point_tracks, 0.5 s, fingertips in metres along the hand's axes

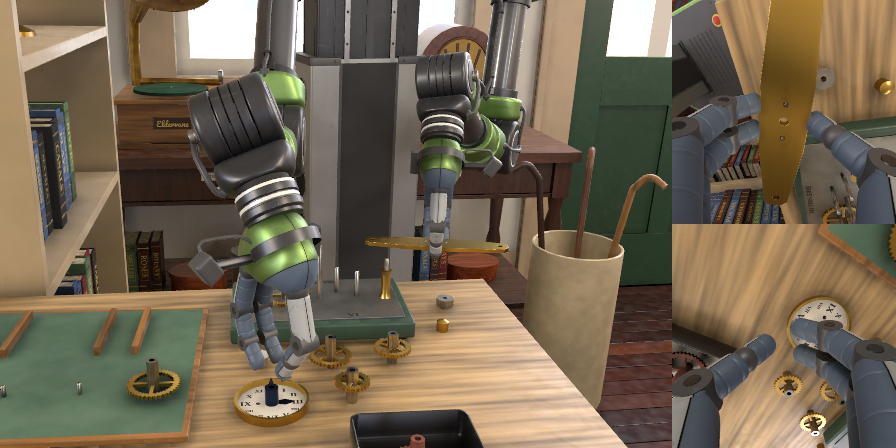R -60 132 702, -5 93 37, -64 -31 70, 12, tips 0 -15 145, 12 15 146, -12 14 147. L 147 24 1041, -1 94 35, -14 34 -93, 32, tips 0 25 145, 12 -24 146, -12 -24 146. Base. Camera 441, 2 -95 -32
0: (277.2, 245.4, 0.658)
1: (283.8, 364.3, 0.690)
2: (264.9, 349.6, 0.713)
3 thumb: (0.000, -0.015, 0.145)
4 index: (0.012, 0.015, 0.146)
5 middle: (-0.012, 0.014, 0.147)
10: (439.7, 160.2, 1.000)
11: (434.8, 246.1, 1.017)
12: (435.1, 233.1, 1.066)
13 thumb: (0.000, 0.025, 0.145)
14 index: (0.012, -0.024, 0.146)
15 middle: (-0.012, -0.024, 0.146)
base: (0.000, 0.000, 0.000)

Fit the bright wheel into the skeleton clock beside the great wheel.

0: (158.3, 225.8, 0.717)
1: (168.6, 336.3, 0.749)
2: (154.6, 323.5, 0.772)
3 thumb: (0.000, -0.016, 0.145)
4 index: (0.012, 0.014, 0.147)
5 middle: (-0.012, 0.015, 0.147)
10: (439.6, 159.3, 0.999)
11: (434.8, 243.4, 1.024)
12: (435.0, 234.1, 1.058)
13 thumb: (0.000, 0.006, 0.139)
14 index: (0.012, -0.009, 0.141)
15 middle: (-0.012, -0.009, 0.142)
